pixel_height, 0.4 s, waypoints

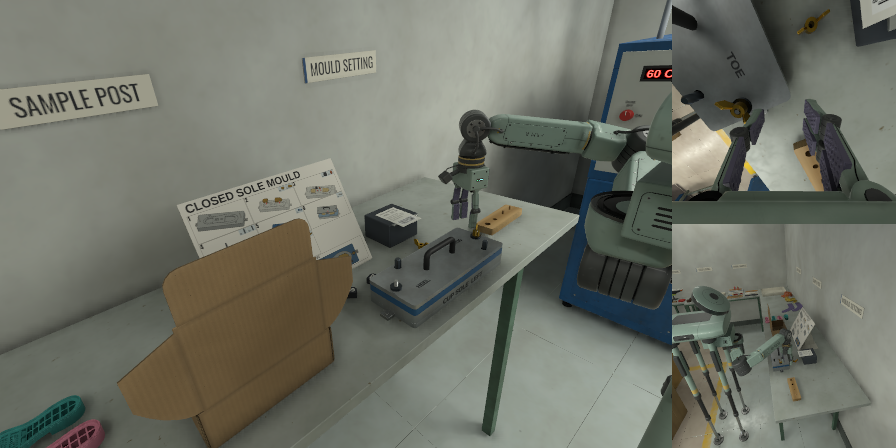R 319 439 872, -1 100 0, -26 0 97, 50. Base. Camera 531, -4 44 90, 100 9 0

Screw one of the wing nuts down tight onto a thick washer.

R479221093500500500499 B500500500
